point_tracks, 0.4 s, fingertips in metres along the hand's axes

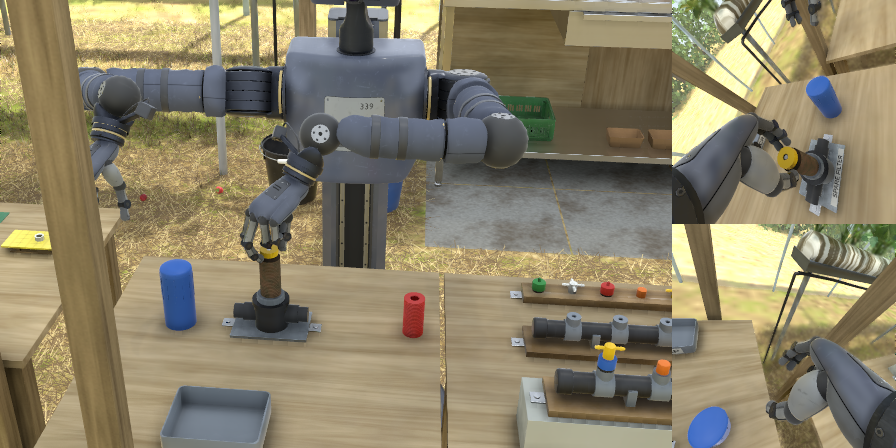R -398 -6 1477, 22 93 28, -68 36 -64, 56, tips 15 12 125, 24 82 125, 6 82 125, -10 40 66, -22 39 60. L -117 43 1496, 1 88 48, 80 -29 53, 36, tips 15 -21 124, 24 -73 125, 6 -73 125, -10 -40 66, -21 -39 60. Base. Camera 930, 0 -87 -49
0: (84.5, 153.6, 1.444)
1: (123.9, 212.1, 1.501)
2: (86.8, 227.4, 1.453)
3 thumb: (0.015, 0.012, 0.125)
4 index: (0.024, 0.082, 0.125)
5 middle: (0.006, 0.082, 0.125)
6 ring: (-0.010, 0.040, 0.066)
7 little: (-0.022, 0.039, 0.060)
10: (265.3, 186.4, 1.439)
11: (281.8, 242.7, 1.511)
12: (254.9, 252.6, 1.481)
13 thumb: (0.015, -0.021, 0.124)
14 index: (0.024, -0.073, 0.125)
15 middle: (0.006, -0.073, 0.125)
16 ring: (-0.010, -0.040, 0.066)
17 little: (-0.021, -0.039, 0.060)
base: (0.000, 0.000, 0.000)

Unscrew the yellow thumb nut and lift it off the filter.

0: (84.5, 153.5, 1.443)
1: (124.0, 212.0, 1.502)
2: (86.7, 227.5, 1.453)
3 thumb: (0.015, 0.011, 0.125)
4 index: (0.024, 0.083, 0.125)
7 little: (-0.021, 0.039, 0.059)
10: (265.1, 186.7, 1.437)
11: (283.8, 248.4, 1.493)
12: (252.2, 247.1, 1.497)
14 index: (0.024, -0.072, 0.125)
17 little: (-0.021, -0.039, 0.059)
